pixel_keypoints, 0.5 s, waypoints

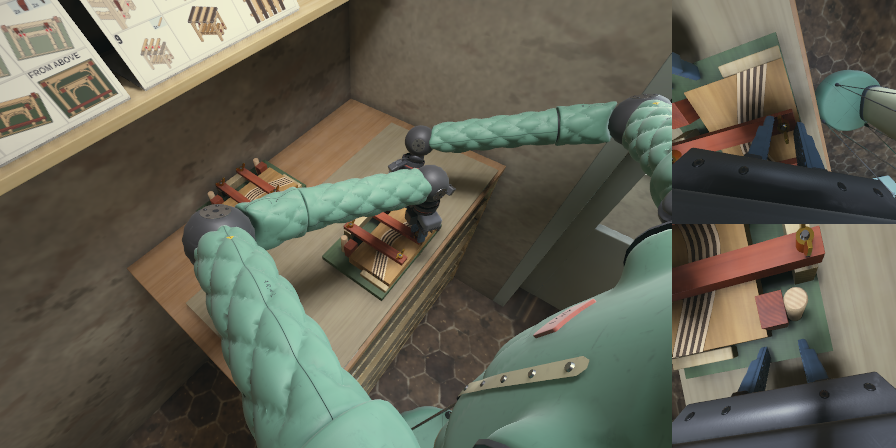R 205 -77 1133, -19 79 58, -76 -49 42, 40. L 235 27 997, 5 60 80, 33 75 -58, 29. Base. Camera 914, -5 -60 -80

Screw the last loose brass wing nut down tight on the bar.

R573417502570472501553457505 L588468488586520485576497492 B500500500
